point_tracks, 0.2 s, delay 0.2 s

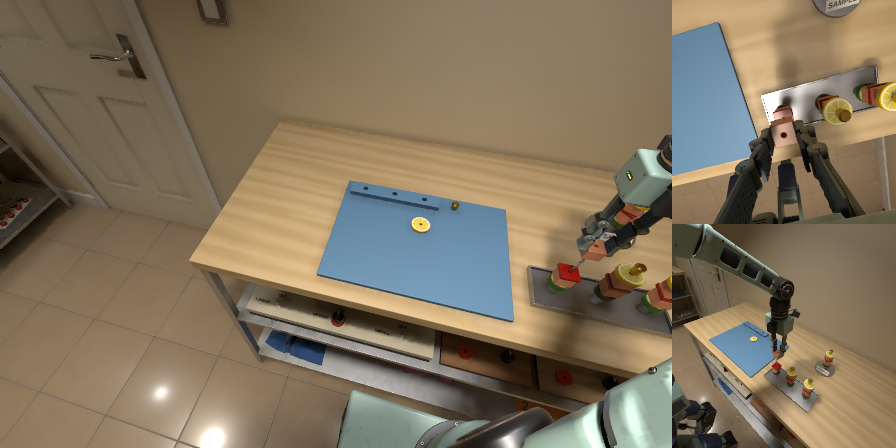R 479 34 587, 0 63 78, 97 20 -16, 30. Base. Camera 659, 0 -63 -78
0: (648.8, 195.8, 0.493)
1: (583.9, 238.6, 0.591)
2: (614.3, 244.4, 0.583)
base: (0.000, 0.000, 0.000)

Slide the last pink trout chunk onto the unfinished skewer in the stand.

0: (641.2, 205.8, 0.504)
1: (579.2, 246.3, 0.602)
2: (608.1, 251.9, 0.594)
